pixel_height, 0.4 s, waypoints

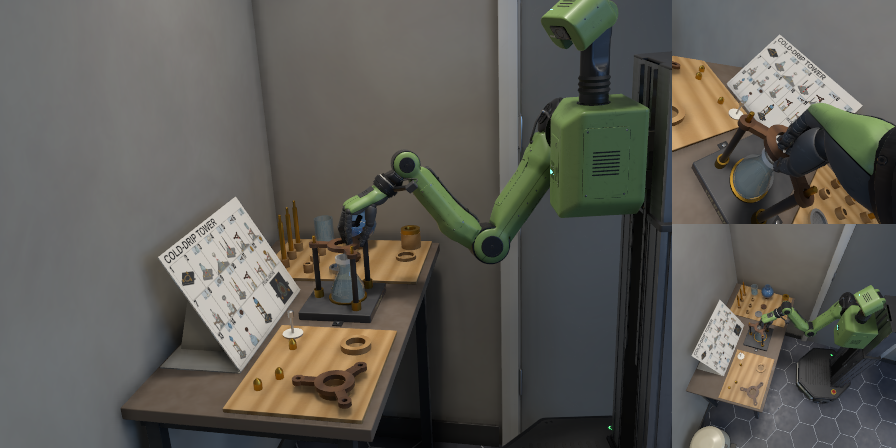R -1 621 1675, -17 98 -4, -97 -18 -18, 11, tips 15 36 126, 22 63 128, 3 63 129, -10 40 66. Base. Camera 780, -3 32 95, 100 8 0

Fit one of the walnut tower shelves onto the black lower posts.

R356240158499500500506t500497500i499504500m499504500r500500500 B500500500
